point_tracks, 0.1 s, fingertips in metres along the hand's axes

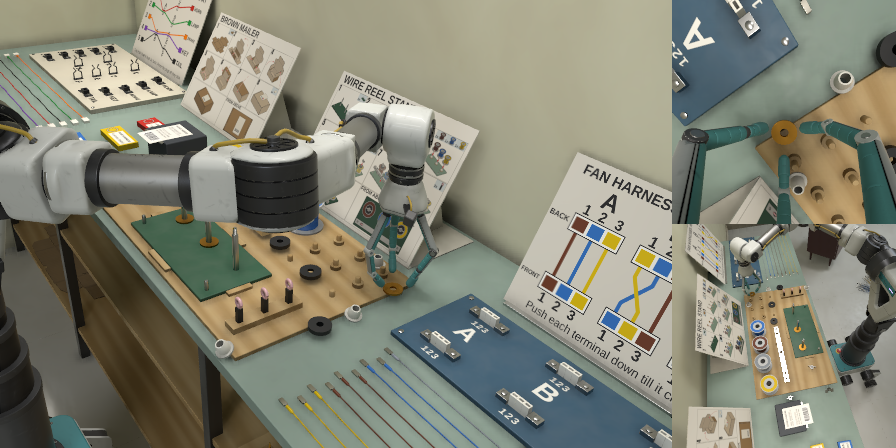R 109 97 1251, -5 86 50, -89 -27 37, 46, tips 0 -29 199, 25 15 199, -25 15 199. Base. Camera 747, 5 -86 -50
0: (399.8, 219.4, 1.190)
1: (410.2, 280.8, 1.238)
2: (377.5, 270.3, 1.263)
3 thumb: (0.000, -0.029, 0.199)
4 index: (0.025, 0.015, 0.199)
5 middle: (-0.025, 0.015, 0.199)
base: (0.000, 0.000, 0.000)

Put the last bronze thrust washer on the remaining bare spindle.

0: (398.8, 228.8, 1.200)
1: (408.6, 288.9, 1.250)
2: (377.7, 278.9, 1.273)
3 thumb: (0.000, -0.026, 0.199)
4 index: (0.023, 0.014, 0.199)
5 middle: (-0.023, 0.014, 0.199)
